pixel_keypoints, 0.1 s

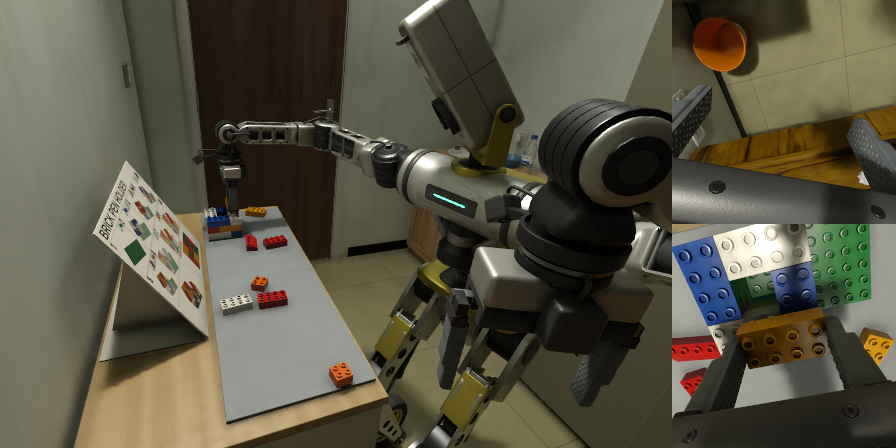R -316 -68 1082, -7 90 44, -39 -43 82, 62. L 161 141 322, -6 90 44, 99 10 -6, 110. Base. Camera 1331, 6 -90 -43

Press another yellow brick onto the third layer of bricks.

R393409501398473504394459497 L720563501
